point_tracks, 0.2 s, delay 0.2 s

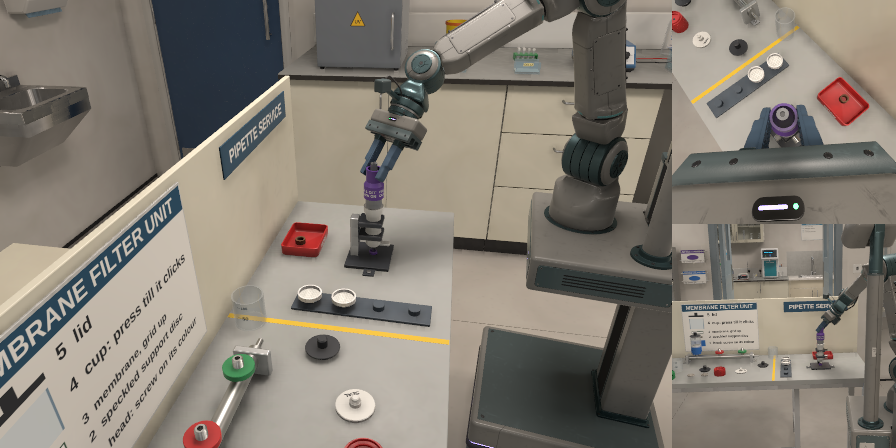R 76 -103 1014, -45 89 -1, -69 -35 64, 30. Camera 612, -3 -87 -49
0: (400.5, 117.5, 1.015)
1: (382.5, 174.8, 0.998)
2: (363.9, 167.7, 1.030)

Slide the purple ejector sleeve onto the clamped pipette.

0: (400.3, 133.6, 1.031)
1: (377.0, 188.0, 1.023)
2: (369.6, 184.9, 1.036)
